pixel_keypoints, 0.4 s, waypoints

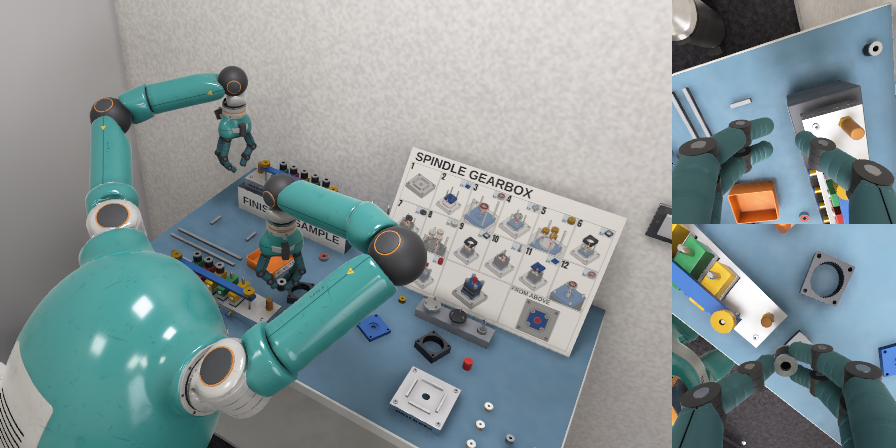R -118 124 1264, -6 78 62, 96 -12 26, 10, tips 0 -15 146, 12 12 146, -12 12 147. L -264 -162 1567, -6 78 62, 77 -36 53, 19, tips 0 19 145, 12 -17 147, -12 -17 146. Base. Camera 1014, 7 -78 -62

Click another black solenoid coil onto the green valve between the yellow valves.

R401489532399554531407551529t500512495i500490496m500489496 L399348500406406498396410501t500499500i500500500m500500500 B500500500
